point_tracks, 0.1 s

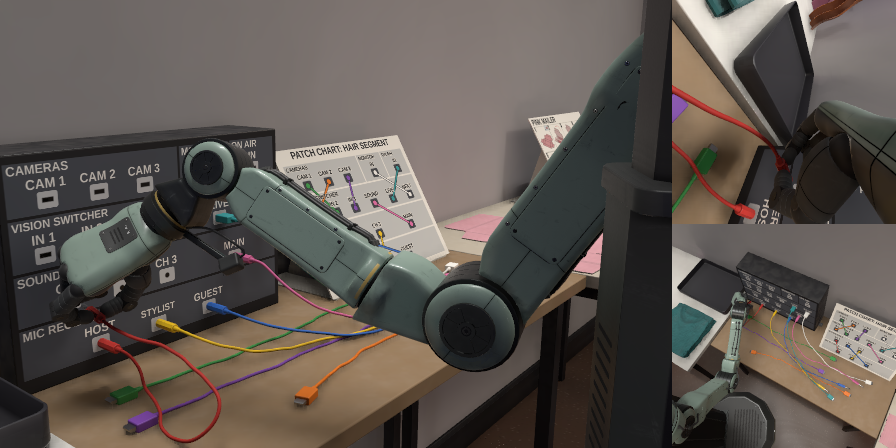R -313 120 903, -38 65 65, -79 15 -60, 1, tips 22 41 128, 24 68 131, 8 54 76, -13 52 67. Base. Camera 1205, 0 -98 -22
0: (107.7, 257.9, 0.824)
1: (100.5, 313.9, 0.909)
2: (84.1, 317.7, 0.897)
3: (0.022, 0.041, 0.128)
4: (0.024, 0.068, 0.131)
5: (0.008, 0.054, 0.076)
6: (-0.013, 0.052, 0.067)
base: (0.000, 0.000, 0.000)

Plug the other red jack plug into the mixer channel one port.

0: (102.9, 257.9, 0.827)
1: (94.0, 313.6, 0.911)
2: (78.6, 317.1, 0.899)
3: (0.024, 0.053, 0.122)
4: (0.026, 0.057, 0.125)
6: (-0.013, 0.052, 0.068)
